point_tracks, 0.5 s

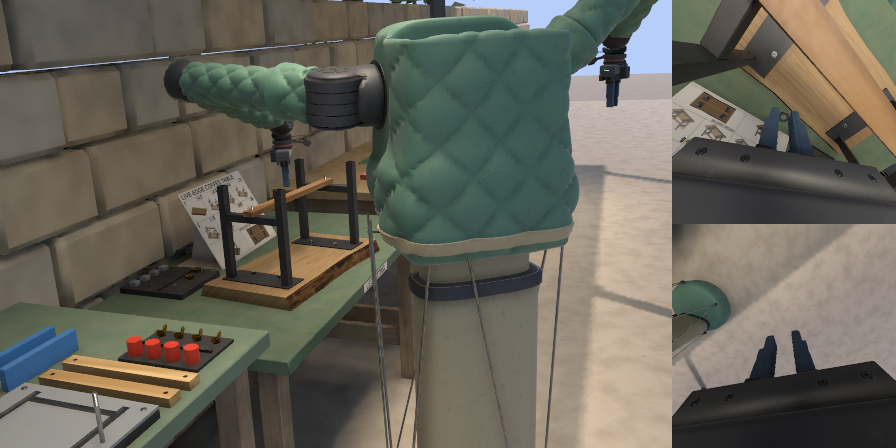R 880 -386 2185, 6 96 27, 68 -23 69, 22. L -171 -143 2374, 7 96 27, 1 27 -96, 15. Base. Camera 1491, -6 -96 -27
0: (613.1, 63.4, 2.152)
1: (608.4, 102.7, 2.170)
2: (613.7, 101.2, 2.199)
10: (282.3, 147.5, 2.342)
11: (285.2, 182.9, 2.357)
12: (285.8, 180.8, 2.391)
base: (0.000, 0.000, 0.000)

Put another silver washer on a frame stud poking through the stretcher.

0: (613.1, 63.5, 2.152)
1: (608.4, 102.8, 2.170)
2: (613.8, 101.3, 2.200)
10: (314.0, 132.8, 2.375)
11: (316.4, 167.8, 2.392)
12: (316.6, 165.9, 2.424)
